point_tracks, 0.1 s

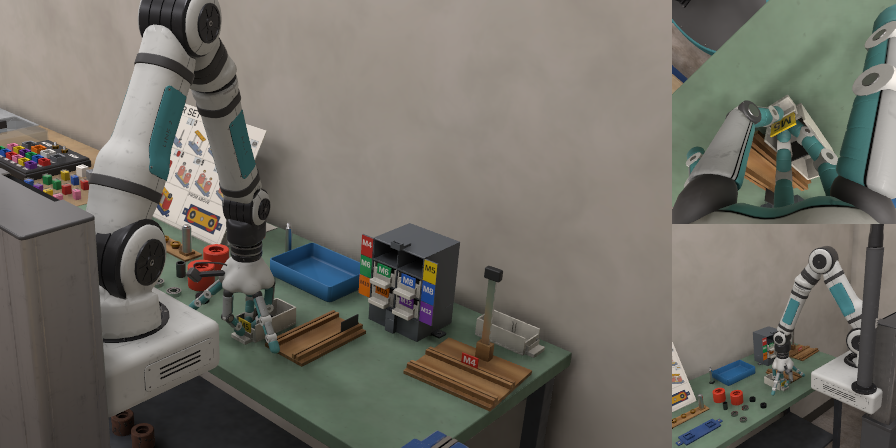R -173 197 1660, -4 92 39, 66 -27 71, 7, tips 0 -15 146, 113 -37 129, 5 8 147, -6 8 147, -113 -36 129. Base. Camera 852, 4 -92 -38
0: (245.4, 269.1, 1.613)
1: (240.4, 327.5, 1.650)
2: (250.7, 322.5, 1.670)
3: (0.000, -0.015, 0.146)
4: (0.113, -0.037, 0.129)
5: (0.005, 0.008, 0.147)
6: (-0.006, 0.008, 0.147)
7: (-0.113, -0.036, 0.129)
base: (0.000, 0.000, 0.000)

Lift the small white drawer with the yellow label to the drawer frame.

0: (245.2, 270.5, 1.614)
1: (241.3, 328.3, 1.653)
2: (248.9, 324.7, 1.667)
3: (0.000, -0.009, 0.143)
4: (0.113, -0.037, 0.130)
5: (0.002, 0.003, 0.143)
6: (-0.002, 0.003, 0.143)
7: (-0.113, -0.036, 0.130)
